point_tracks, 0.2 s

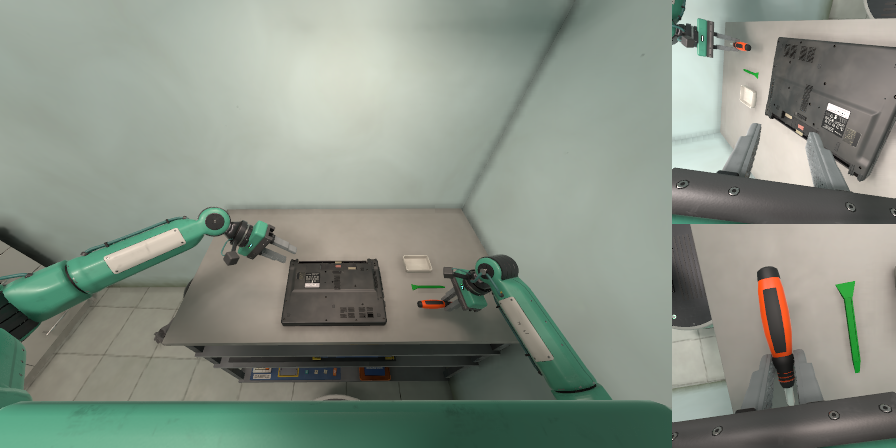R 358 255 718, -25 67 70, 0 -72 69, 21. L -142 87 648, 76 45 47, -65 54 54, 48. Base. Head 0 46. Camera 759, 0 -69 -72
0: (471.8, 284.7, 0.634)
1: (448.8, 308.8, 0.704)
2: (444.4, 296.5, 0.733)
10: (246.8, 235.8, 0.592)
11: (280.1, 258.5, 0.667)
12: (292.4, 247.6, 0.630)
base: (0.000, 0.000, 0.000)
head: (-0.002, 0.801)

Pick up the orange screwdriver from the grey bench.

0: (466.5, 278.5, 0.623)
1: (440.6, 300.3, 0.698)
2: (438.5, 294.2, 0.712)
10: (246.7, 235.7, 0.592)
11: (280.0, 258.4, 0.667)
12: (292.4, 247.5, 0.630)
